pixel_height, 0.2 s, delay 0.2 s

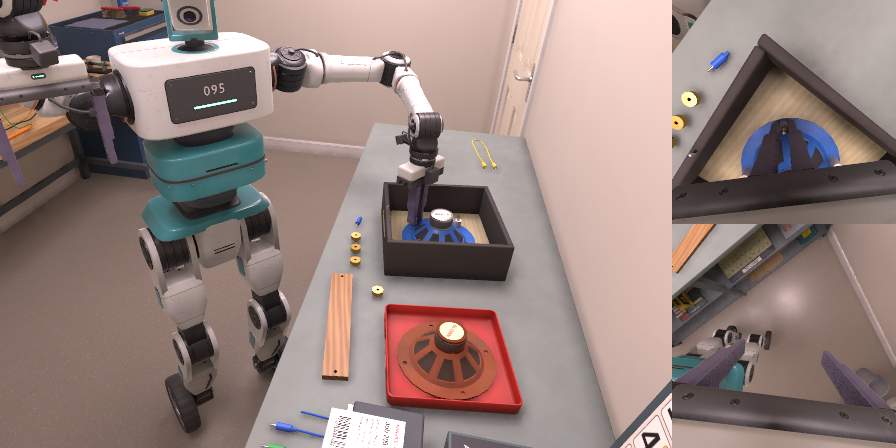R -438 356 700, 0 100 0, -82 0 -58, 128. L 222 677 1052, 0 100 0, 74 0 67, 15. Base. Camera 717, 1 55 83, 100 -2 0

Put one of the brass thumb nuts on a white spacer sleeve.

L414215046500500500511 B500500500
